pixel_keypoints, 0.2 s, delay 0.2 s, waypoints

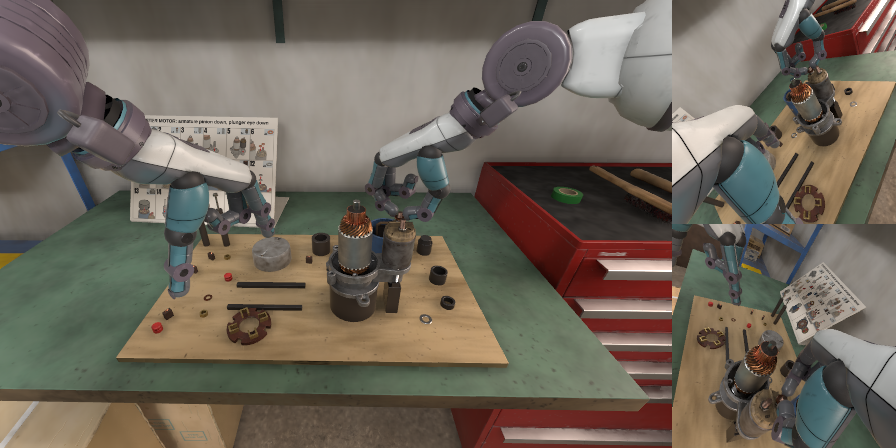R 105 -13 487, -2 87 49, -81 -30 50, 0, tips 24 42 134, 27 71 136, 9 55 85. L -140 36 388, 0 85 52, -54 44 -72, 85, tips 21 13 152, 22 -129 153, 8 -54 93. Base. Camera 437, 0 -86 -52

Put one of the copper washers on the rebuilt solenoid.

R573377499569490497556483503t500499500i500501500m500500500 L372409496364567516417516483t500487502i499514502m500500501 B500500500
